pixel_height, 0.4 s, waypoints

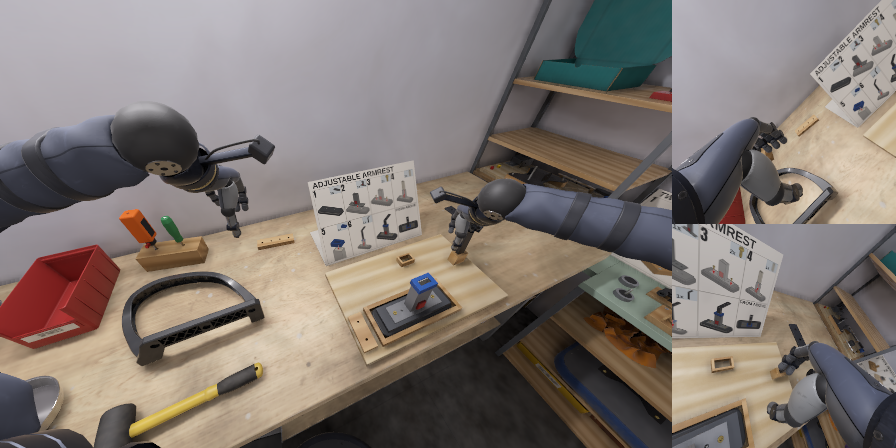R 321 426 430, 1 100 -1, 37 1 93, 50, tips 15 14 124, 24 79 125, 7 79 126, -10 41 66, -21 39 60. L -194 285 346, 0 100 0, 18 0 -98, 64, tips 15 -7 124, 21 -86 126, 4 -86 125, -13 -87 122, -28 -89 109. Base. Head 7 41. Camera 645, 0 66 75, 100 0 0

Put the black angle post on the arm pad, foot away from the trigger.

R468218233500553499499t500500500i500500500m500500500r500500500l501500500 L238216360500500500501t500500500i500499500m500500500r500500500l500500500 B500500500
